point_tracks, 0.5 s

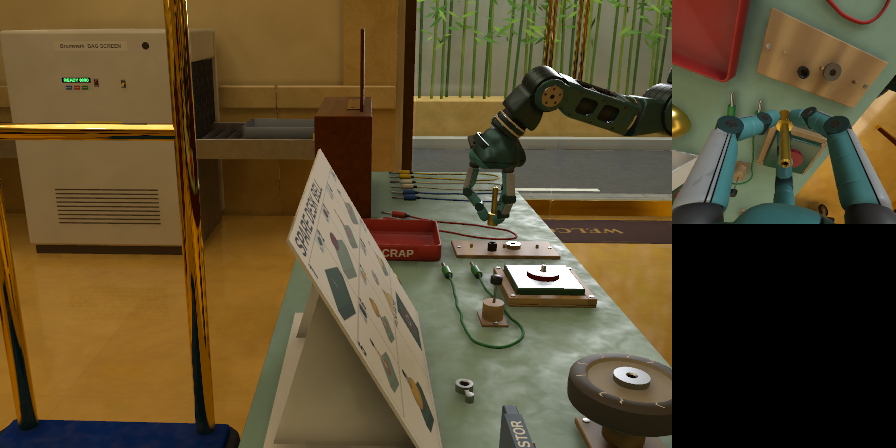R 293 -19 1227, 0 95 30, 98 6 -21, 14, tips 0 -14 152, 14 8 152, -13 8 152. Base. Camera 1323, 0 -96 -29
0: (496.9, 149.4, 1.192)
1: (483.0, 212.5, 1.231)
2: (501.6, 213.5, 1.224)
3: (0.000, -0.014, 0.152)
4: (0.014, 0.008, 0.152)
5: (-0.013, 0.008, 0.152)
base: (0.000, 0.000, 0.000)

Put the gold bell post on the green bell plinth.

0: (495.7, 149.3, 1.194)
1: (485.7, 212.5, 1.231)
2: (496.6, 213.2, 1.227)
3: (0.000, -0.003, 0.146)
4: (-0.001, -0.001, 0.143)
5: (0.001, -0.001, 0.143)
base: (-0.017, -0.002, 0.230)
